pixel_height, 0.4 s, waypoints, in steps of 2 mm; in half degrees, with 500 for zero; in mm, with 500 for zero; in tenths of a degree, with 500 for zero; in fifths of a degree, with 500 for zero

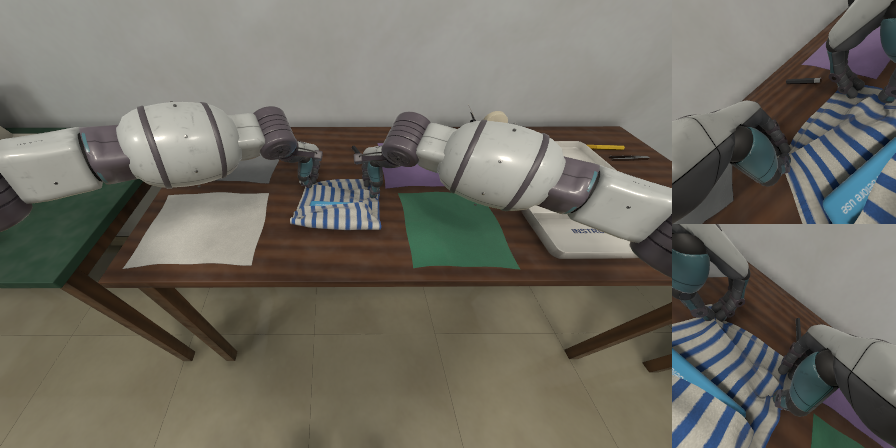R 106 502 588, -1 100 1, -13 -1 99, 29, tips 21 34 153, 30 84 155, 6 84 154. L -83 505 611, 0 100 0, -25 0 -97, 2, tips 24 -54 147, 30 -74 151, 6 -80 152. Base. Head 0 49. Camera 1323, 0 75 66, 100 0 0

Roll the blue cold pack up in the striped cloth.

R370186409501500501495t500502501i500497499m500499501 L308181409500500500498t499501502i500502500m500505500 B500500500 E500500
